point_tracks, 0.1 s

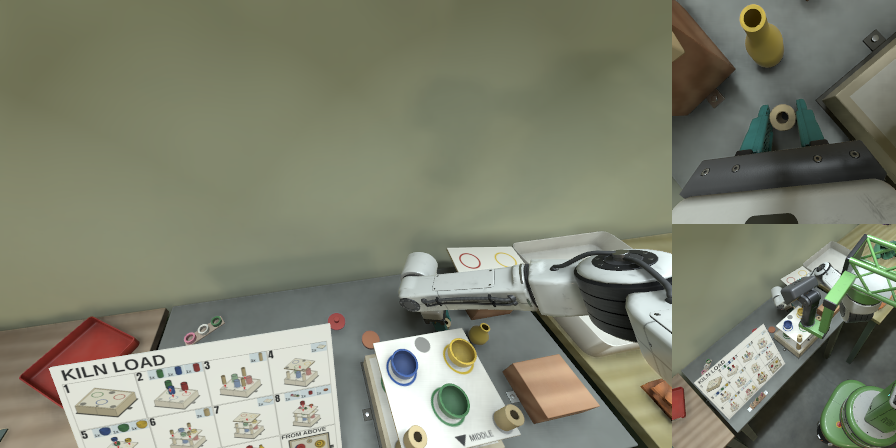R 308 288 709, 46 77 44, -37 62 -69, 34. Base. Camera 1477, 0 -75 -67
0: (430.8, 297.1, 0.656)
1: (443.9, 315.9, 0.727)
2: (442.5, 332.9, 0.690)
base: (0.000, 0.000, 0.000)

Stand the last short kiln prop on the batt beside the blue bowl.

0: (430.8, 297.1, 0.656)
1: (443.8, 317.3, 0.724)
2: (442.7, 331.3, 0.693)
